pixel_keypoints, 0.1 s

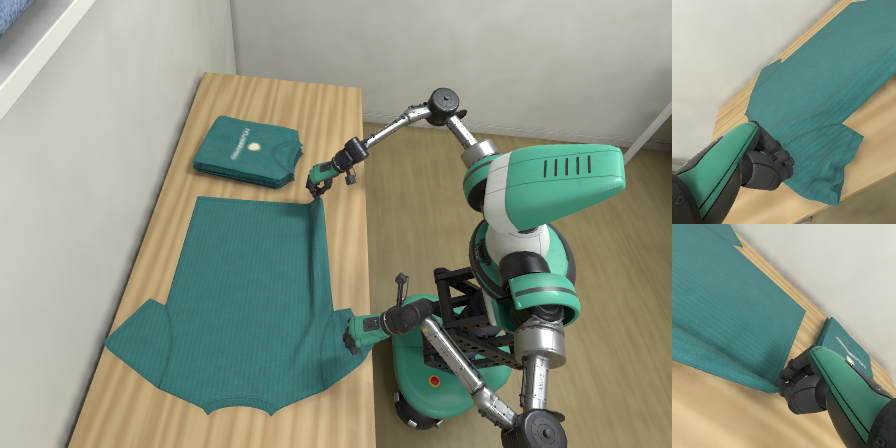R -56 -97 1402, -7 61 79, -100 -4 -6, 0, tips 12 51 119, 21 55 125, 1 57 125, -13 50 122, -28 52 110. L 57 301 1101, -11 61 79, 99 6 9, 0, tips 14 -40 124, 21 -51 126, 4 -53 125, -13 -53 122, -28 -55 110. Base. Camera 1134, 11 -61 -79

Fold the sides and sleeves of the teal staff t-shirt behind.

R484418500t509527482i499476488m503486493r500500500l500500500 L529640502531668504511669499t501521500i501478501m500482500r500482500l500481500
